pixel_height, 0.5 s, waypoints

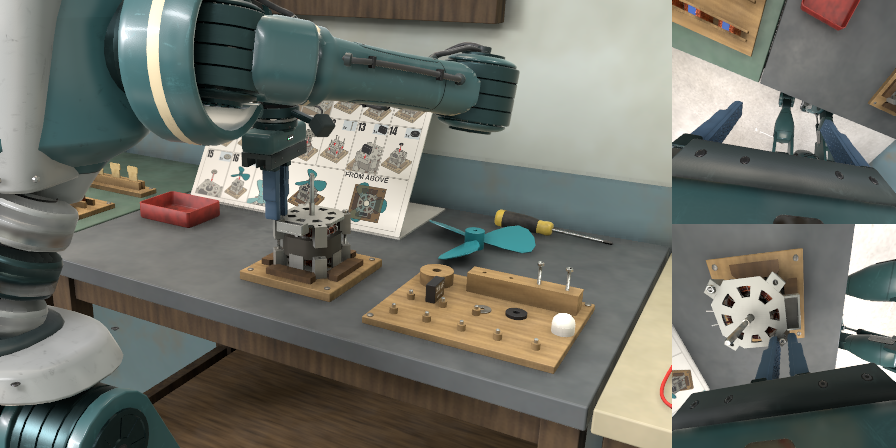R -82 329 1045, 1 100 0, -39 0 -92, 13. L -416 190 1143, 0 100 0, 94 0 -35, 110. Base. Camera 435, 0 32 95, 100 -1 0

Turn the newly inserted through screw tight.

R276208106500581500487 L058098245 B500500500
